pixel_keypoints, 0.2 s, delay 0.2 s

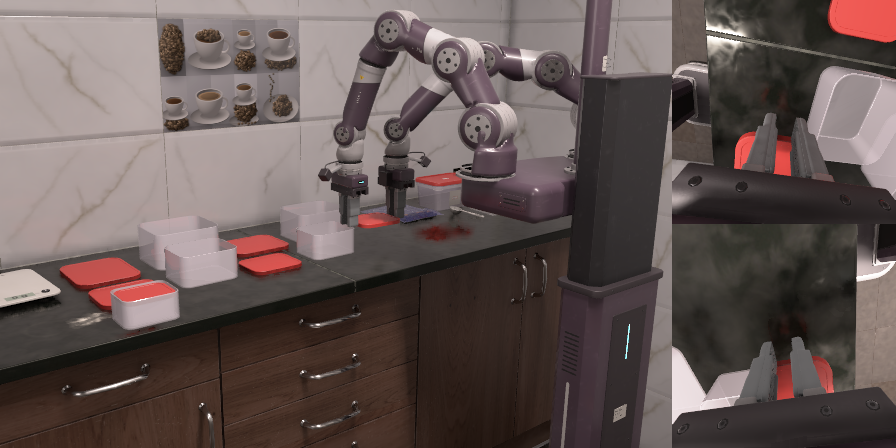R 158 -30 1913, 0 97 25, 59 20 -78, 20. L 34 -9 1827, 0 96 27, -58 -22 78, 20. Base. Camera 1411, 0 -97 -25

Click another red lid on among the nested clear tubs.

R558415492552481490560485493 L512426495509494495518498495 B500500500
